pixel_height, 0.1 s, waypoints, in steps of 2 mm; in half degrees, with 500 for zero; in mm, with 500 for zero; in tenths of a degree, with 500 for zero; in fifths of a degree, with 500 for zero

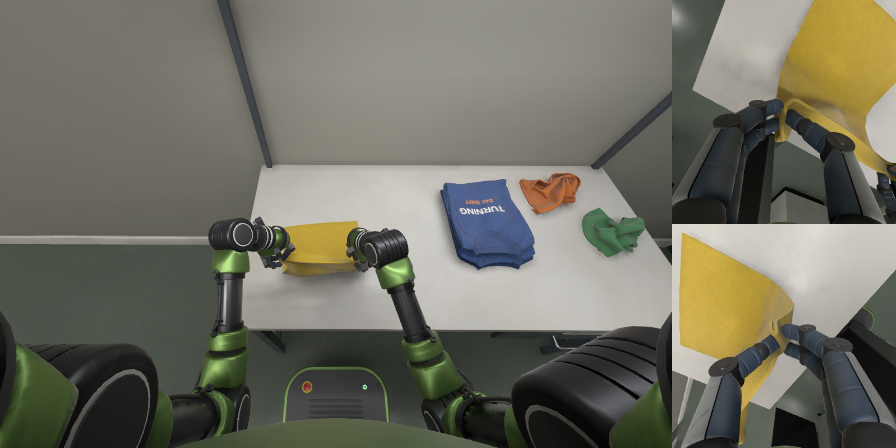R 68 753 350, 0 100 7, 57 6 -82, 0, tips 0 -11 145, 12 6 146, -12 5 145. L -163 734 348, 0 100 7, 87 -3 49, 0, tips 0 8 145, 12 -9 147, -12 -9 147. Base. Head 0 57. Camera 1740, 0 84 54, 100 0 0

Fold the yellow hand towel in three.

R360268481501500500500t500529483i500478488m500480489 L283267493502499500499t500470482i500523487m500524488 B500500500 E498500
